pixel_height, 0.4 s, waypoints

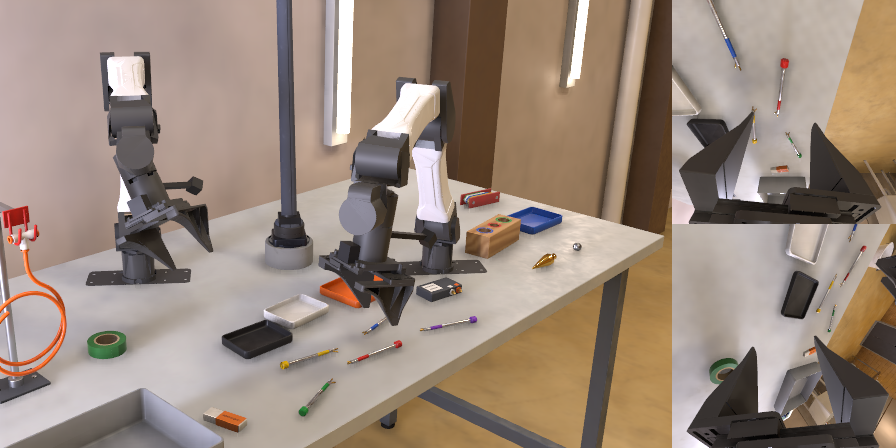R -234 539 1313, 43 83 -34, 84 -51 -17, 75. L 85 591 1224, -14 98 -12, 54 -2 -84, 75. Camera 676, 1 34 94, 100 -2 0

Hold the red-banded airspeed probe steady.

R195252137500497499500 L379315073501499500500
